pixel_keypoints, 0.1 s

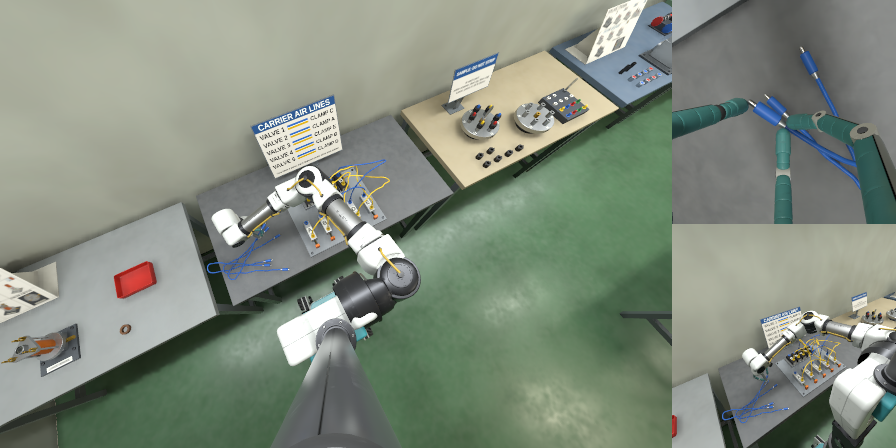R -375 29 1130, 11 13 99, -43 90 -7, 29, tips 0 -47 200, 9 4 201, -6 2 199. Base. Head -28 69. Camera 1141, 0 -36 -93

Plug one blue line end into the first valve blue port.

R417514487432513486428522488t500500500i498500499m502499499
